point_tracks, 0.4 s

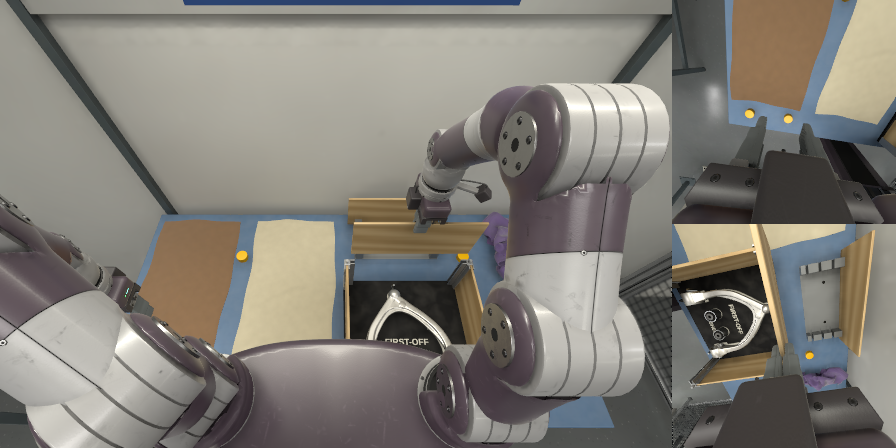R 188 4 706, -1 56 83, -1 -83 56, 5. L -404 176 627, 0 56 83, 100 0 0, 48. Base. Head 0 56. Camera 886, 0 -56 -83
0: (433.6, 189.6, 0.607)
1: (420.0, 229.3, 0.699)
2: (418.3, 219.9, 0.713)
10: (92.7, 288.2, 0.528)
11: (148.1, 312.1, 0.627)
12: (113.9, 311.9, 0.627)
base: (0.000, 0.000, 0.000)
head: (0.000, 0.977)

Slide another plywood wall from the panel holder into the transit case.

0: (433.5, 198.5, 0.609)
1: (419.9, 236.3, 0.702)
2: (418.5, 228.7, 0.714)
10: (92.8, 288.1, 0.528)
11: (148.1, 312.0, 0.627)
12: (113.9, 311.8, 0.627)
